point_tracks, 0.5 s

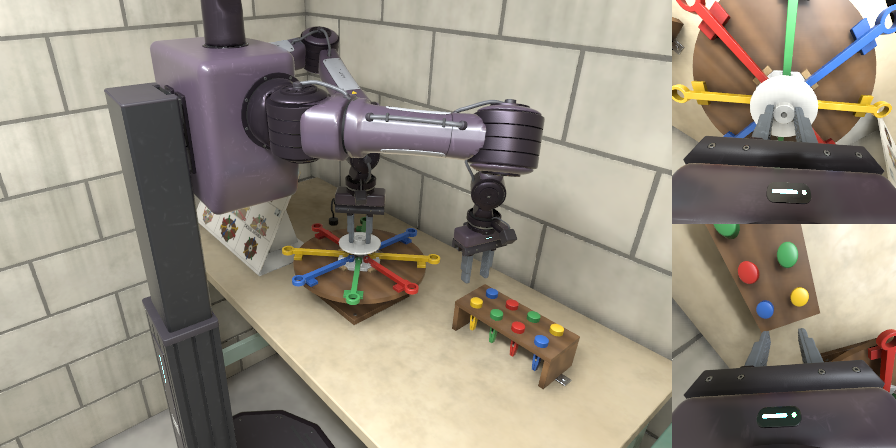R 310 112 1099, 1 88 48, -92 19 -33, 40. L 57 31 1167, 1 88 47, -99 -5 12, 29. Base. Camera 743, -1 -88 -47
0: (481.3, 226.1, 1.042)
1: (485.2, 270.2, 1.109)
2: (463.0, 276.3, 1.089)
10: (359.6, 189.9, 1.111)
11: (348.8, 235.7, 1.170)
12: (369.2, 236.8, 1.164)
base: (0.000, 0.000, 0.000)

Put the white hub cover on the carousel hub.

0: (481.2, 226.1, 1.042)
1: (485.3, 270.2, 1.109)
2: (463.0, 276.3, 1.089)
10: (359.4, 200.5, 1.123)
11: (354.7, 245.7, 1.181)
12: (363.0, 246.1, 1.178)
